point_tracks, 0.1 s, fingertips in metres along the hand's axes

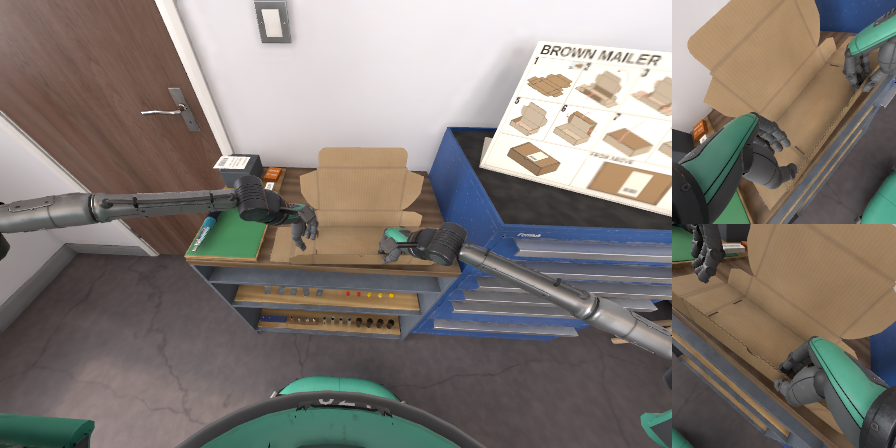R 133 93 616, -20 68 70, -17 -73 66, 0, tips 16 40 123, 20 53 125, 3 51 123, -13 48 121, -28 50 109. L -76 43 587, 9 76 64, -42 61 -67, 27, tips 15 -26 125, 21 -68 126, 4 -68 125, -13 -68 122, -27 -70 109. Base. Head 3 45. Camera 1349, 0 -65 -76
0: (400.9, 227.8, 0.532)
1: (384.4, 260.0, 0.609)
2: (382.1, 254.0, 0.623)
3 thumb: (0.016, 0.040, 0.123)
4 index: (0.020, 0.053, 0.125)
5 middle: (0.003, 0.051, 0.123)
6 ring: (-0.013, 0.048, 0.121)
7 little: (-0.028, 0.050, 0.109)
10: (297.0, 201.6, 0.510)
11: (301.5, 245.5, 0.571)
12: (310.5, 233.7, 0.602)
13 thumb: (0.015, -0.026, 0.125)
14 index: (0.021, -0.068, 0.126)
15 middle: (0.004, -0.068, 0.125)
16 ring: (-0.013, -0.068, 0.122)
17 little: (-0.027, -0.070, 0.109)
base: (0.000, 0.000, 0.000)
head: (0.055, 0.791)

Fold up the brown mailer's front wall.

0: (401.1, 225.7, 0.536)
1: (384.8, 258.1, 0.614)
2: (382.4, 252.2, 0.627)
3 thumb: (0.020, 0.072, 0.105)
4 index: (0.019, 0.031, 0.114)
5 middle: (0.004, 0.044, 0.120)
6 ring: (-0.011, 0.044, 0.119)
7 little: (-0.028, 0.051, 0.109)
10: (292.7, 202.4, 0.513)
11: (299.6, 246.8, 0.570)
12: (307.5, 234.8, 0.603)
15 middle: (0.004, -0.067, 0.126)
